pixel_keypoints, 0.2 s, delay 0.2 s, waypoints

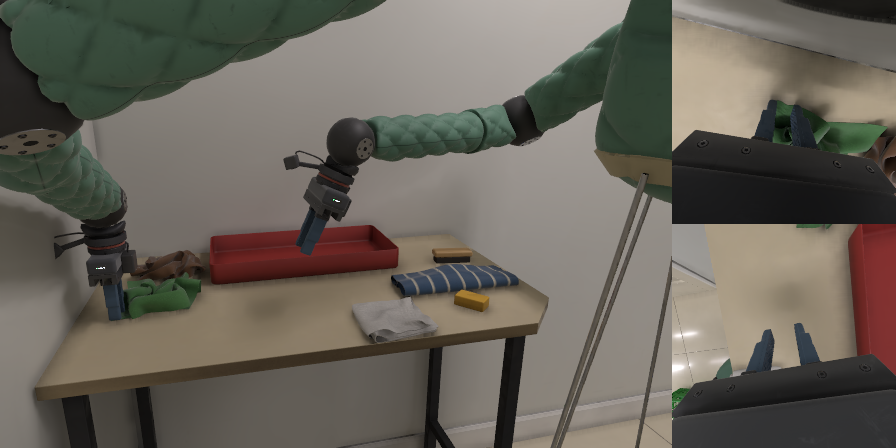R -59 38 888, -41 90 16, -30 -30 91, 30. L -416 163 892, 1 96 28, -22 -27 94, 21. Base. Camera 417, 0 -96 -28

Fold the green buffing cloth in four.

R494443501471536500465522500 L272537500284620498279633504 B500500500
